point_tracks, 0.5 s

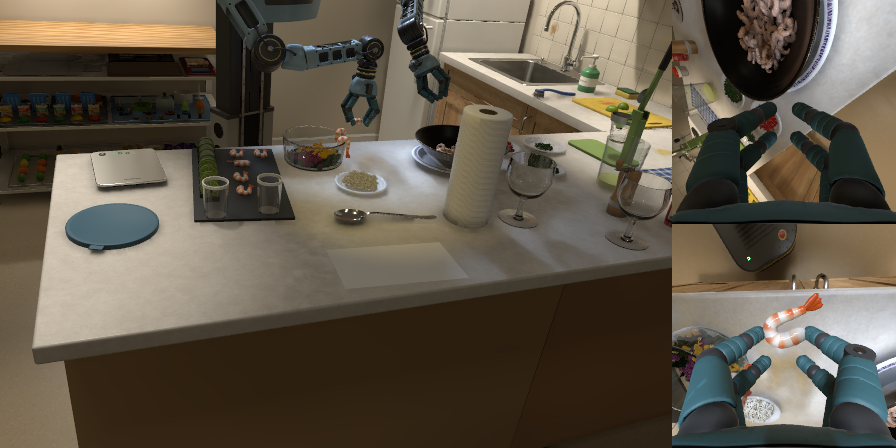R 70 -324 1820, -15 90 40, 94 0 35, 38, tips 19 -27 131, 19 27 131, -19 22 130, -19 -23 130. L 329 -412 1876, 41 90 13, -71 23 66, 15, tips 19 16 131, 19 -15 131, -19 -16 131, -19 15 131. Base. Camera 1570, 9 -88 -47
0: (363.7, 80.8, 1.772)
1: (348.8, 118.8, 1.810)
2: (365.8, 119.8, 1.831)
3: (0.019, -0.027, 0.131)
4: (0.019, 0.027, 0.131)
5: (-0.019, 0.022, 0.130)
6: (-0.019, -0.023, 0.130)
10: (422.4, 60.0, 1.861)
11: (432.7, 96.9, 1.888)
12: (441.6, 92.9, 1.865)
13: (0.019, 0.016, 0.131)
14: (0.019, -0.015, 0.131)
15: (-0.019, -0.016, 0.131)
16: (-0.019, 0.015, 0.131)
base: (0.000, 0.000, 0.000)

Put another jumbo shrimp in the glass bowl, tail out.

0: (347.7, 72.3, 1.702)
1: (326.4, 105.9, 1.760)
2: (337.3, 112.7, 1.745)
3: (0.019, -0.024, 0.130)
4: (0.019, 0.023, 0.130)
10: (422.6, 60.1, 1.861)
11: (432.8, 97.1, 1.887)
12: (441.7, 93.1, 1.864)
14: (0.019, -0.016, 0.131)
16: (-0.019, 0.016, 0.131)
